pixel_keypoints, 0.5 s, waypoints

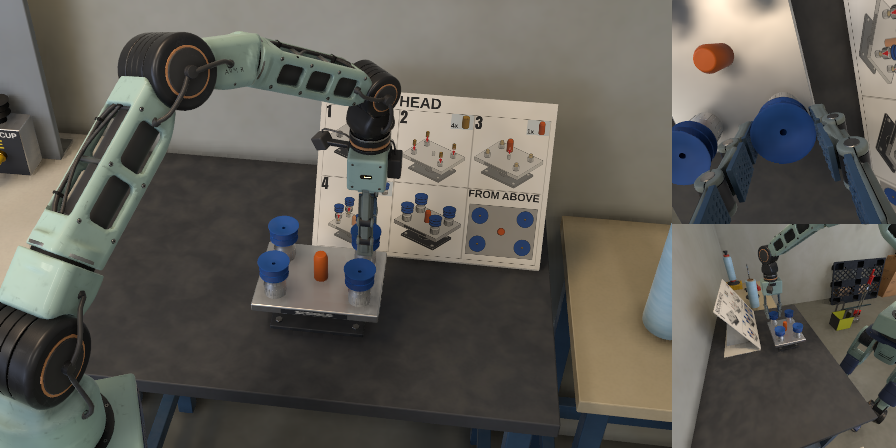R 52 14 1488, 0 76 64, 13 -64 76, 49. Base. Camera 1930, 0 -77 -64

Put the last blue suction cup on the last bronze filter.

R530427501511517514545509486 B500500500
